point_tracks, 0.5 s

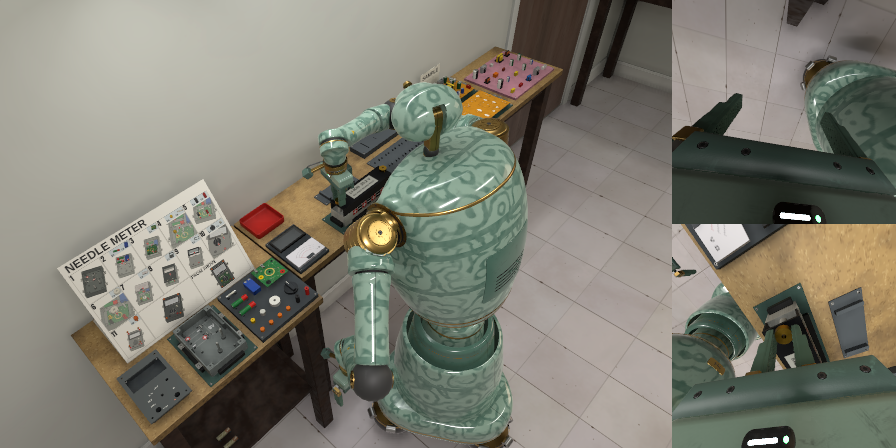R 9 -76 1591, 8 68 72, -53 -59 61, 22. L 53 494 1593, 7 70 71, 69 -55 47, 110. Base. Camera 1983, -7 -70 -71
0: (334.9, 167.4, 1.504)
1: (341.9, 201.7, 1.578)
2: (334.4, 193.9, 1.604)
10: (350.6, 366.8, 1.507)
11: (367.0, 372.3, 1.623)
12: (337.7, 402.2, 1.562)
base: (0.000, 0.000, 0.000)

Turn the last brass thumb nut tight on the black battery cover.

0: (334.6, 167.7, 1.503)
1: (347.0, 199.2, 1.584)
2: (328.6, 197.1, 1.596)
10: (350.6, 366.9, 1.507)
11: (367.0, 372.4, 1.623)
12: (337.7, 402.3, 1.563)
